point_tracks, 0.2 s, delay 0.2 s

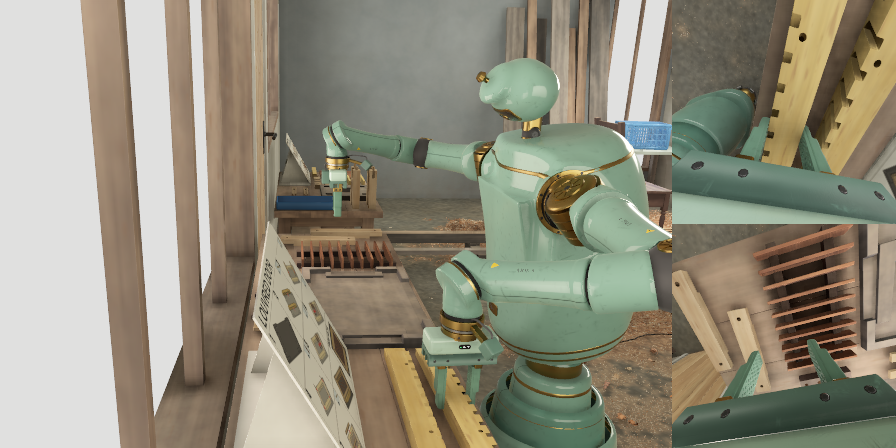R 3 -43 1705, -1 96 27, 4 27 -96, 64. L 195 287 967, -2 96 27, -99 1 -11, 40. Base. Camera 553, 2 -96 -27
0: (336.7, 167.0, 1.672)
1: (335.5, 204.5, 1.745)
2: (336.7, 211.7, 1.665)
10: (459.7, 331.0, 0.935)
11: (436.4, 398.7, 0.964)
12: (471.8, 397.2, 0.971)
base: (0.000, 0.000, 0.000)

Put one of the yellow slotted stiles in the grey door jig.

0: (336.5, 167.1, 1.672)
1: (335.3, 204.6, 1.745)
2: (336.6, 211.8, 1.665)
10: (459.5, 315.4, 0.935)
11: (439.2, 383.3, 0.965)
12: (468.8, 382.3, 0.970)
